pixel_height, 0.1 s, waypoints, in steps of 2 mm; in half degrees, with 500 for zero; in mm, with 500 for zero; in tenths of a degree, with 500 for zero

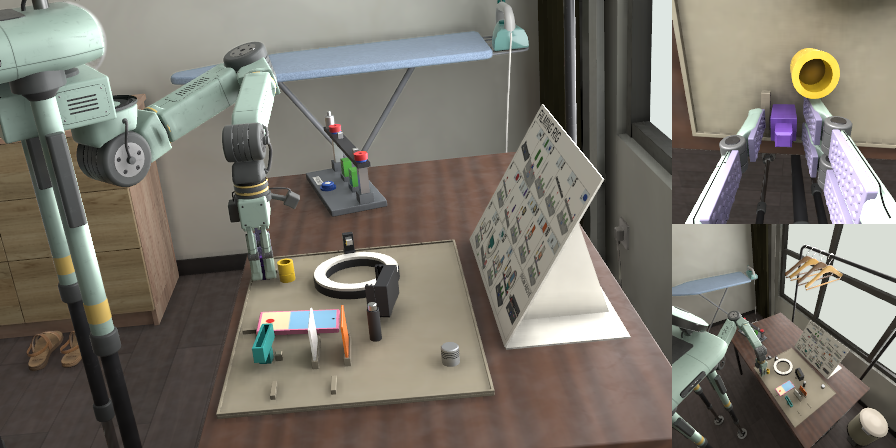R -218 685 1521, 0 100 0, 4 0 -100, 33. Base. Camera 1497, -4 38 93, 99 11 0

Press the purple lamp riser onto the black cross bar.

R263264406500501500500 B500500500
